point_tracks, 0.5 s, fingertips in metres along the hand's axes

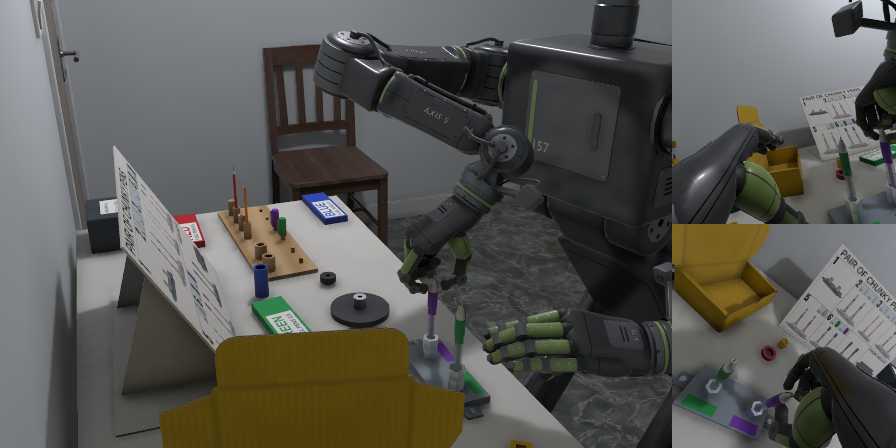R 140 98 979, 1 91 40, -97 12 -23, 9, tips 17 30 107, 18 64 108, 6 43 74, -10 40 65, -22 39 59. L 224 160 828, -72 44 54, 70 47 54, 96, tips 15 12 123, 21 -106 124, 4 -106 125, -13 -107 122, -28 -104 102. Base. Camera 600, -1 -92 -40
0: (436.6, 214.2, 0.931)
1: (441.9, 290.0, 0.983)
2: (423.1, 292.8, 0.976)
3 thumb: (0.017, 0.030, 0.107)
4 index: (0.018, 0.064, 0.108)
5 middle: (0.006, 0.043, 0.074)
6 ring: (-0.010, 0.040, 0.065)
7 little: (-0.022, 0.039, 0.059)
10: (613.5, 319.2, 0.763)
11: (546.1, 372.2, 0.859)
12: (493.0, 336.5, 0.797)
13 thumb: (0.015, 0.012, 0.123)
14 index: (0.021, -0.106, 0.124)
15 middle: (0.004, -0.106, 0.125)
16 ring: (-0.013, -0.107, 0.122)
17 little: (-0.028, -0.104, 0.102)
base: (0.000, 0.000, 0.000)

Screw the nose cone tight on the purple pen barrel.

0: (434.6, 214.2, 0.931)
1: (435.3, 287.3, 0.990)
2: (426.2, 295.6, 0.969)
3 thumb: (0.017, 0.030, 0.106)
5 middle: (0.006, 0.044, 0.074)
6 ring: (-0.010, 0.041, 0.066)
7 little: (-0.021, 0.039, 0.059)
10: (613.0, 318.7, 0.763)
11: (545.7, 371.8, 0.859)
12: (492.6, 336.1, 0.797)
